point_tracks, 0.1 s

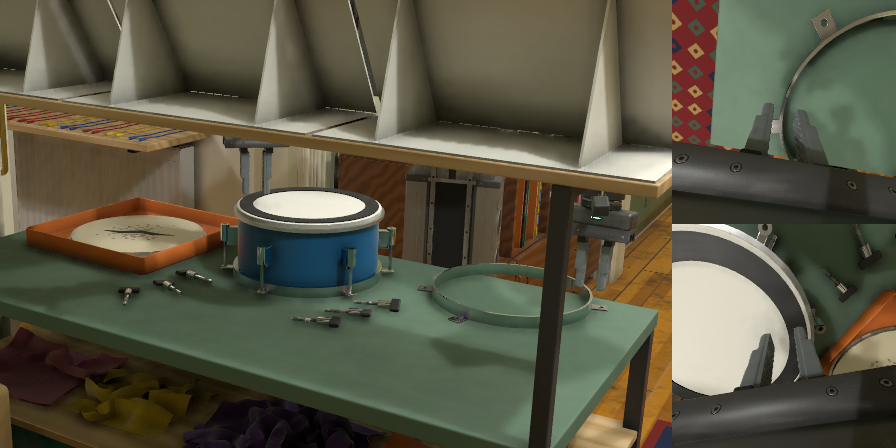R -140 -65 1692, -3 96 26, -98 3 -20, 24. L 414 93 1575, -9 98 15, -86 -16 48, 24. Base. Camera 1386, 3 -96 -27
0: (255.1, 117.4, 1.660)
1: (267.4, 185.3, 1.697)
2: (242.3, 185.9, 1.688)
10: (599.8, 207.2, 1.556)
11: (576.4, 277.5, 1.585)
12: (603.2, 282.5, 1.564)
base: (0.000, 0.000, 0.000)

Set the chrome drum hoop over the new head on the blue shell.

0: (290.1, 115.2, 1.657)
1: (301.0, 184.1, 1.689)
2: (275.7, 183.6, 1.685)
10: (600.5, 207.7, 1.556)
11: (577.0, 277.9, 1.585)
12: (603.8, 283.0, 1.564)
